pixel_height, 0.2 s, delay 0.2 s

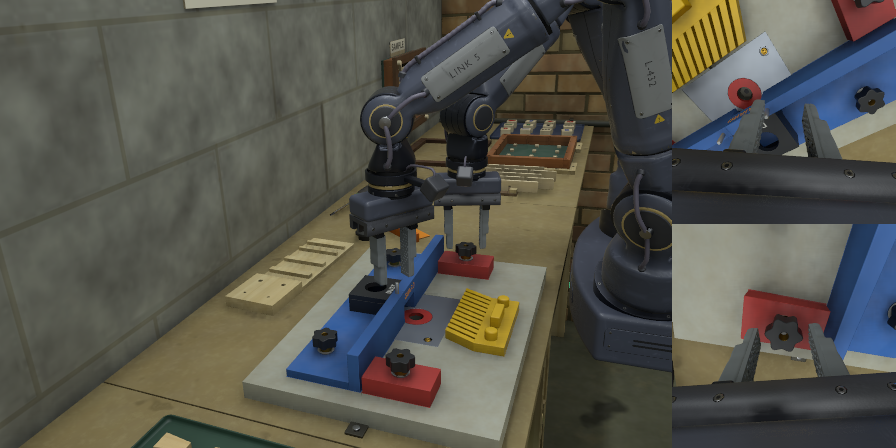R 205 418 990, 0 100 -1, -99 0 14, 46. L 60 372 784, 0 100 0, -87 0 -49, 36. Base. Camera 503, -2 35 94, 100 6 0

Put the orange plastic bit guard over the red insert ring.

R475206130500500500500 L395251122
